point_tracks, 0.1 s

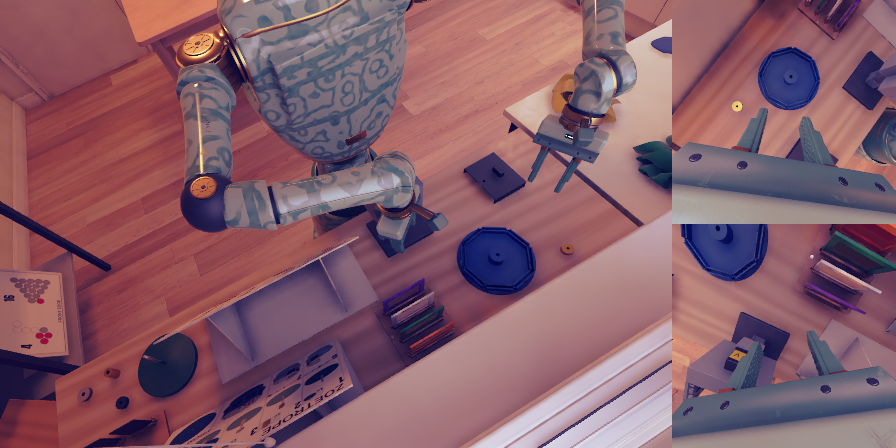R 146 22 781, 27 47 84, -40 85 -34, 58. L 432 -89 756, -10 76 64, -79 -45 42, 42. Base. Camera 1609, -17 -50 -85
0: (396.6, 204.8, 0.680)
1: (409.7, 217.9, 0.794)
2: (397.4, 249.5, 0.768)
10: (575.5, 125.2, 0.680)
11: (529.9, 173.7, 0.769)
12: (561.0, 186.0, 0.743)
base: (0.000, 0.000, 0.000)

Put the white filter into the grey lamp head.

0: (395.3, 228.4, 0.669)
1: (405.3, 235.7, 0.788)
2: (403.7, 270.4, 0.755)
10: (575.5, 125.3, 0.680)
11: (529.9, 173.7, 0.769)
12: (561.1, 186.0, 0.743)
